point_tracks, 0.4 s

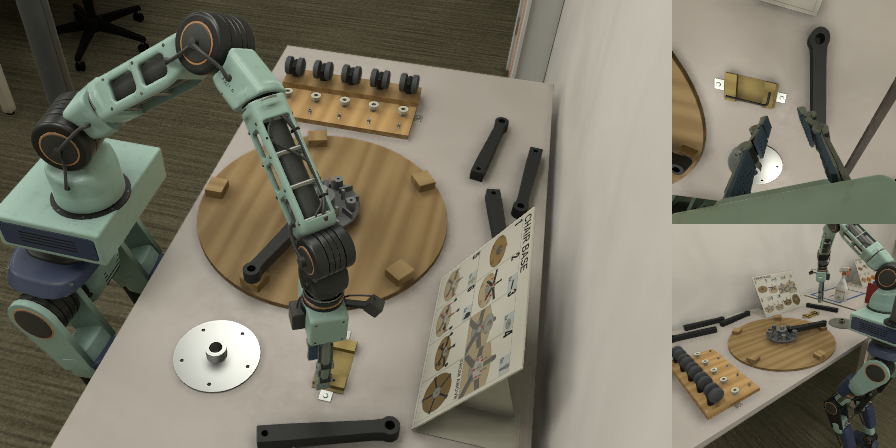R -29 241 1212, -5 71 70, 23 69 -69, 49. Base. Camera 1116, 1 -71 -70
0: (320.6, 320.3, 1.128)
1: (313.5, 347.3, 1.236)
2: (322.3, 380.8, 1.188)
base: (0.000, 0.000, 0.000)

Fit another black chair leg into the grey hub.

0: (326.2, 370.2, 1.100)
1: (324.1, 393.2, 1.208)
2: (327.6, 430.1, 1.159)
